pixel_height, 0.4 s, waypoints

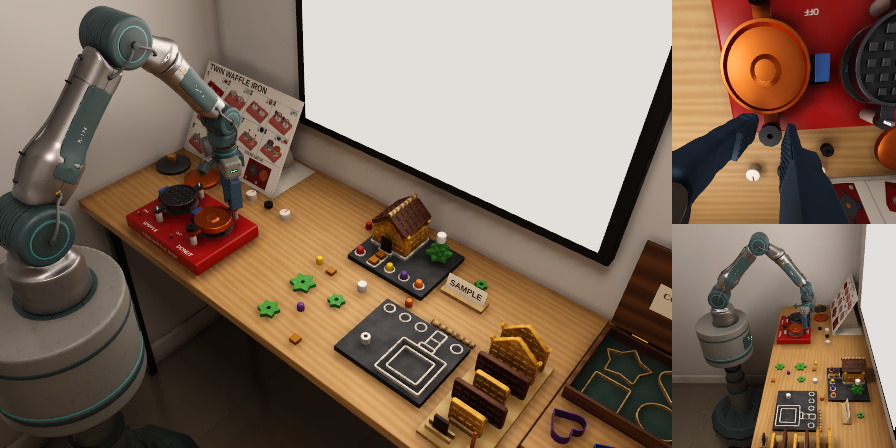R -285 1036 1380, 0 100 -1, -47 1 88, 33. Base. Camera 1139, 0 63 77, 100 0 0

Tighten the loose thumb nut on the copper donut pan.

R228199102500436500478 B500500500
